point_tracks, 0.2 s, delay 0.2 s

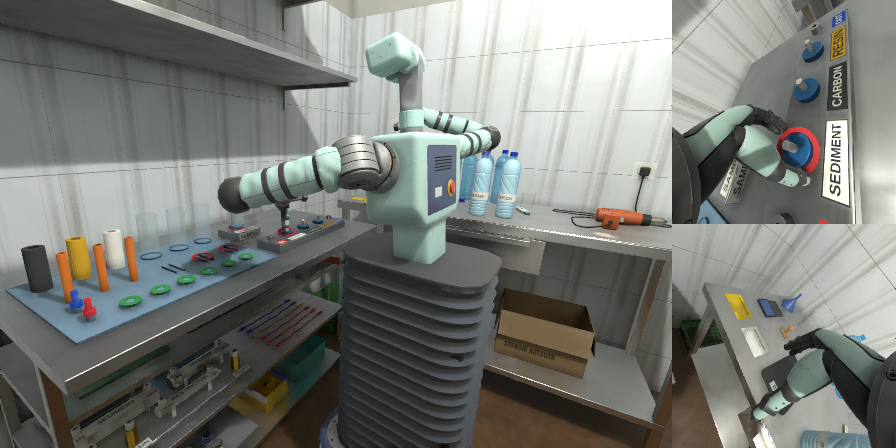R 314 -296 1431, -3 96 27, 11 -26 96, 81, tips 13 -10 103, 18 89 104, 3 90 105. L -187 13 1209, 2 97 23, 22 22 -95, 68, tips 13 0 104, 20 -79 105, 5 -82 105. Base. Camera 393, 3 -96 -26
0: (408.1, 128.4, 1.399)
1: (406.7, 157.2, 1.382)
2: (404.4, 155.8, 1.479)
3: (0.013, -0.010, 0.103)
4: (0.018, 0.089, 0.104)
5: (0.003, 0.090, 0.105)
10: (283.5, 194.7, 1.181)
11: (286.1, 229.3, 1.167)
12: (284.4, 223.8, 1.250)
13: (0.013, 0.000, 0.104)
14: (0.020, -0.079, 0.105)
15: (0.005, -0.082, 0.105)
base: (0.000, 0.000, 0.000)

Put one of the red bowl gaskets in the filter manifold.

0: (408.0, 128.4, 1.399)
1: (406.6, 157.3, 1.383)
2: (404.3, 155.8, 1.479)
10: (284.7, 193.9, 1.177)
11: (286.0, 228.6, 1.167)
12: (284.5, 222.5, 1.249)
13: (0.013, 0.001, 0.104)
15: (0.006, -0.079, 0.105)
